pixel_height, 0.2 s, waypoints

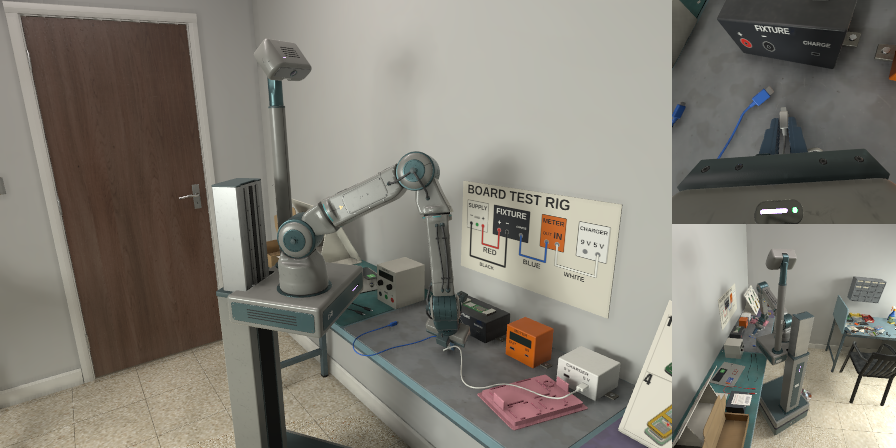R 303 683 1160, 21 80 56, 82 17 -55, 12. Base. Camera 701, -1 26 97, 100 4 0

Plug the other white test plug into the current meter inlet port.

R449343018500500500499 B500500500
